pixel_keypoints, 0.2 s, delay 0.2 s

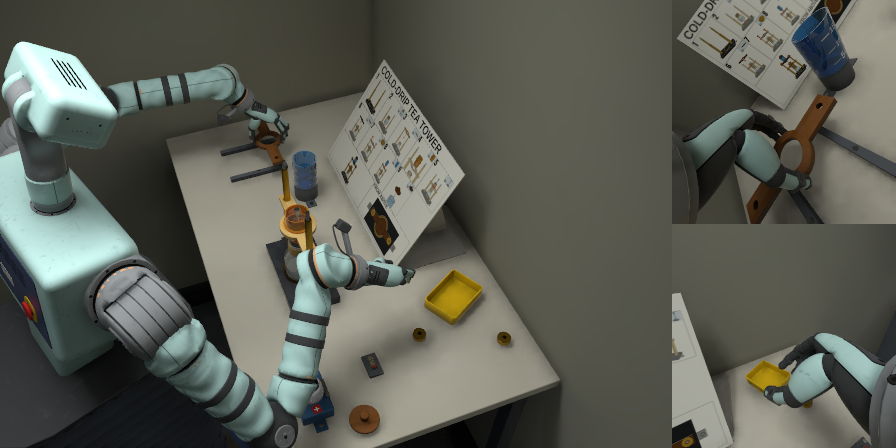R 124 85 1371, 35 -8 93, 89 33 -31, 18, tips 13 18 104, 13 60 105, 5 36 62. L -172 -217 1787, 1 66 75, -100 7 -4, 59, tips 13 -2 105, 18 -74 105, 3 -75 105. Base. Camera 2012, -1 -67 -75

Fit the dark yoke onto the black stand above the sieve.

R544577500554559499570567501t500501500i500500500m499500500 L428290446419350449445349449t502469496i499520498m500510499 B500500500
